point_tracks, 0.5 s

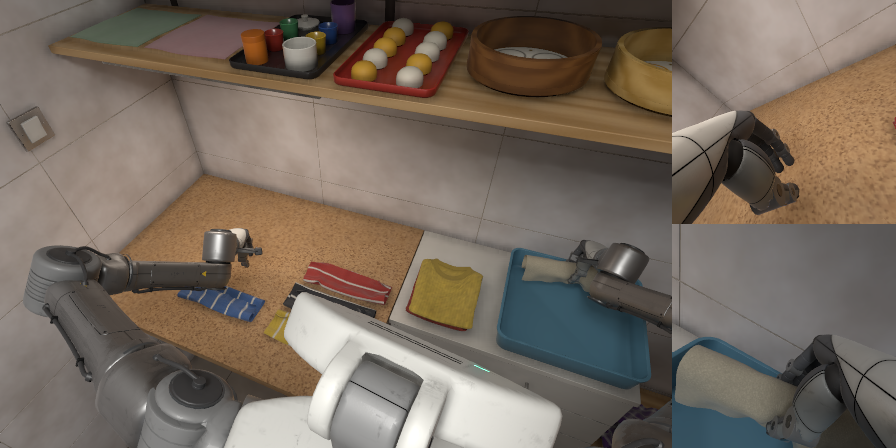R 652 127 1136, -6 61 79, 40 -71 58, 22, tips 13 20 135, 26 60 137, 6 56 135, -11 60 130. L -263 101 1214, 4 65 76, 8 76 -65, 22, tips 15 -32 134, 26 -70 135, 6 -70 135, -11 -44 71. Base. Camera 1806, -5 -72 -69
0: (595.2, 244.4, 1.041)
1: (570.5, 275.0, 1.124)
2: (571.6, 263.1, 1.148)
3: (0.013, 0.020, 0.135)
4: (0.026, 0.060, 0.137)
5: (0.006, 0.056, 0.135)
6: (-0.011, 0.060, 0.130)
10: (236.6, 231.4, 1.122)
11: (245.4, 262.9, 1.200)
12: (246.2, 251.3, 1.227)
13: (0.015, -0.032, 0.134)
14: (0.026, -0.070, 0.135)
15: (0.006, -0.070, 0.135)
16: (-0.011, -0.044, 0.071)
base: (0.000, 0.000, 0.000)

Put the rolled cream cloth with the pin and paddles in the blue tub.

0: (593.1, 248.0, 1.050)
1: (568.9, 275.9, 1.137)
2: (569.7, 268.2, 1.153)
3: (0.016, 0.041, 0.130)
4: (0.023, 0.048, 0.132)
5: (0.006, 0.053, 0.133)
10: (236.5, 231.4, 1.122)
11: (245.3, 263.0, 1.200)
12: (246.2, 251.4, 1.227)
13: (0.016, -0.032, 0.134)
14: (0.025, -0.070, 0.135)
15: (0.007, -0.071, 0.135)
